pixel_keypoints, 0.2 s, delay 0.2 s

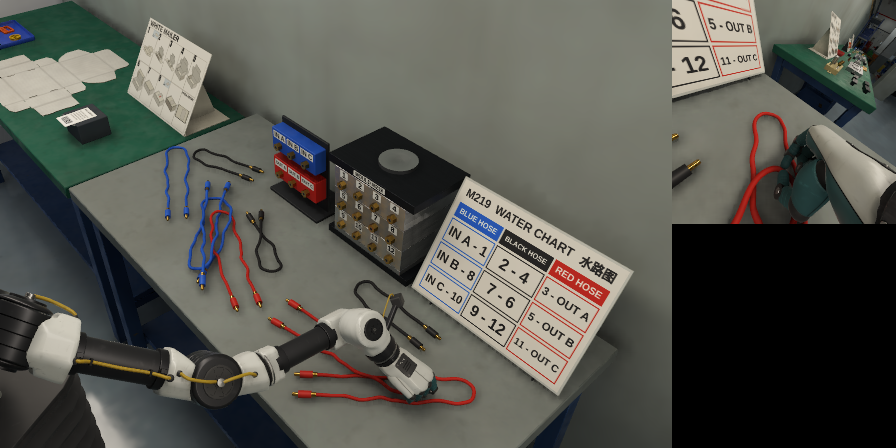R 172 352 1379, 12 62 78, 83 36 -42, 0, tips 17 36 107, 19 53 109, 7 45 63, -10 43 56, -22 42 51. Base. Camera 2010, 1 -77 -64

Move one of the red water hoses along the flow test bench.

R577706500573739501585748498t500489499i498516499m500498507r500499505l501498504 B500500500
